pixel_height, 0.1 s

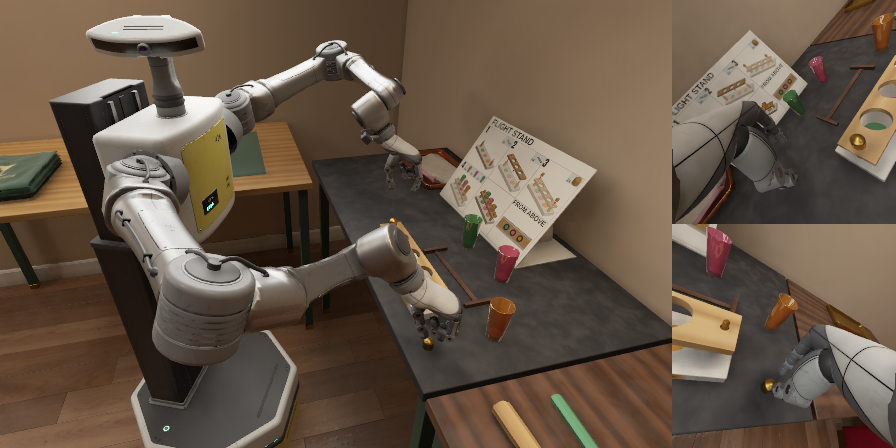R 196 624 569, 0 100 0, 98 0 -20, 6, tips 16 35 134, 17 66 136, 6 47 80, -11 44 72. L 190 527 1022, 0 100 0, -98 0 18, 26, tips 14 -21 134, 17 -80 135, 7 -47 80, -11 -43 71. Base. Camera 670, 0 54 84, 100 0 0

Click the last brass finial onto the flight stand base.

R432333044500500500514t498489500i500512500m500500500r500500500 L402186143500500500499t500500500i500501500m500500500r500500500 B500500500
